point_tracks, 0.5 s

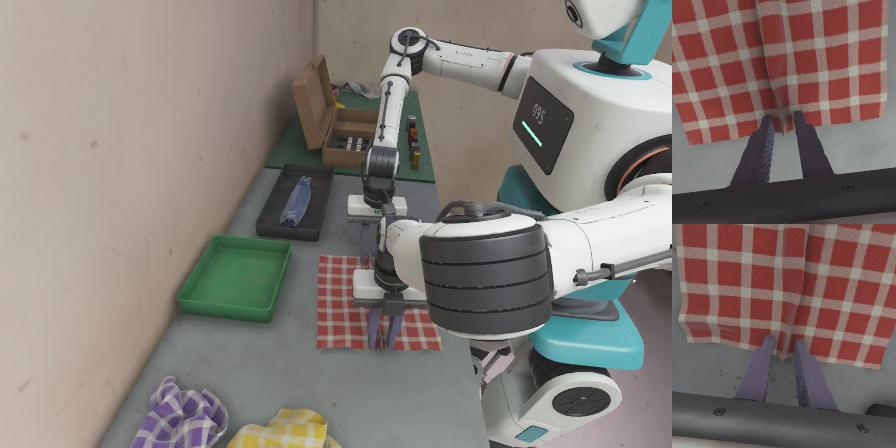R 85 82 937, -5 81 59, -100 -4 -2, 25. L 88 227 737, -4 81 59, 100 3 3, 25. Base. Camera 624, 4 -81 -58
0: (374.4, 216.5, 0.866)
1: (378.2, 256.5, 0.937)
2: (360.2, 255.8, 0.936)
10: (387.9, 296.4, 0.666)
11: (391.6, 339.5, 0.737)
12: (368.5, 339.0, 0.736)
base: (0.000, 0.000, 0.000)

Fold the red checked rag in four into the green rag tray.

0: (374.3, 217.1, 0.868)
1: (375.7, 257.0, 0.938)
2: (362.6, 256.4, 0.938)
10: (387.2, 297.4, 0.667)
11: (388.5, 340.2, 0.738)
12: (371.4, 339.8, 0.737)
